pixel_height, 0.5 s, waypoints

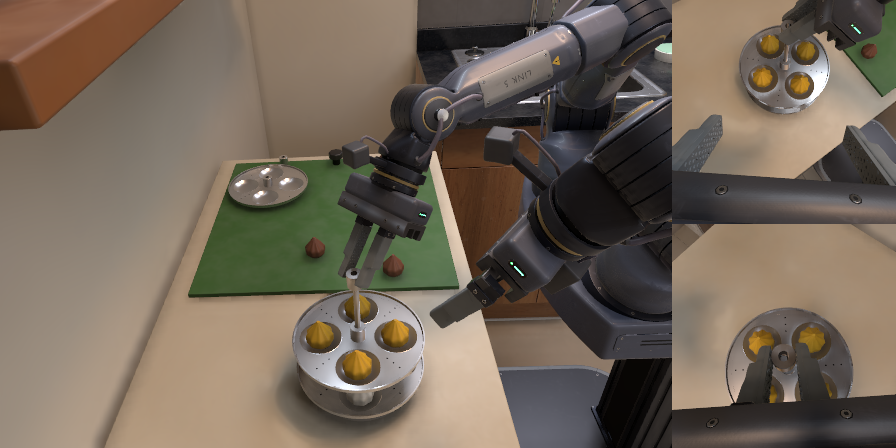R -3 450 519, -43 80 -41, -70 0 72, 21. L 122 376 410, -44 82 37, 65 0 76, 110. Base. Camera 659, -4 58 81, 100 6 0

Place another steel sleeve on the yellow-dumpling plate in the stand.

R356298164500500500480 L473281283 B500500500
